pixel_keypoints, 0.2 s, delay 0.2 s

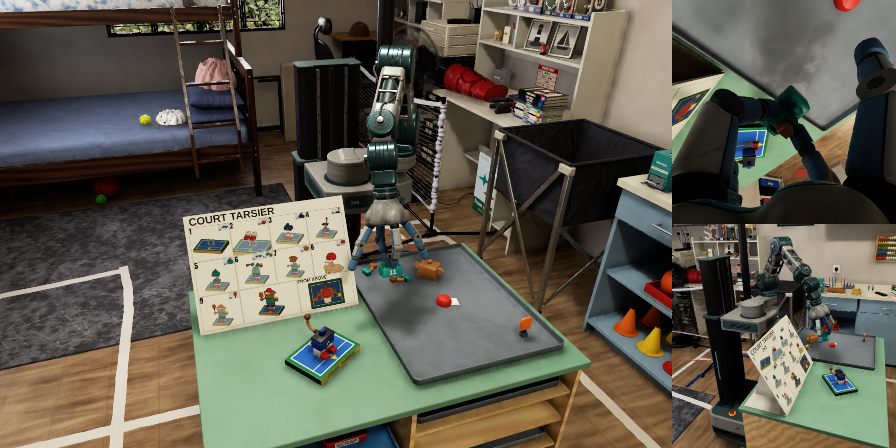R 136 91 1265, 8 98 18, 29 15 -95, 21, tips 0 -20 156, 98 0 156, 0 20 157, -100 0 155. Base. Camera 839, 0 -88 -47

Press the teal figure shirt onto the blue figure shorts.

R526501444524571440530574452t500521488i500500500m500465476r503500501 B500500500
